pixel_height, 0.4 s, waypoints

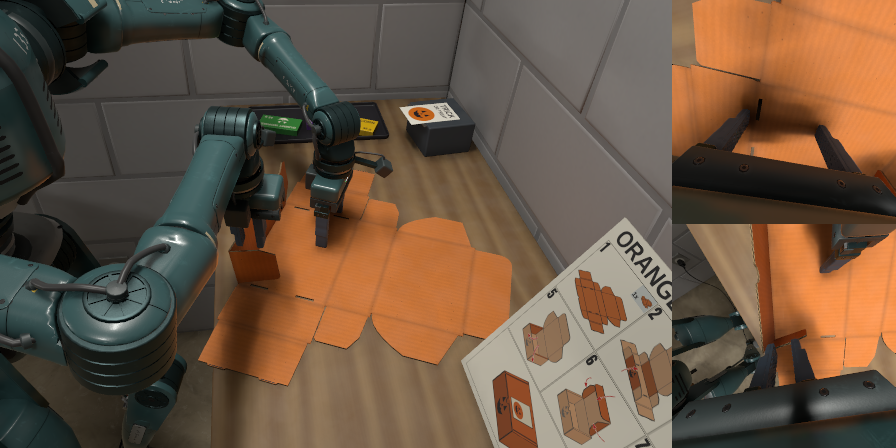R -109 558 608, 3 99 16, 99 -2 -10, 21. L 14 645 748, -2 100 0, -28 0 -96, 91. Base. Camera 660, 3 65 76, 100 -4 0

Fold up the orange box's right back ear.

R273274099482423496489 L327226002501501502501
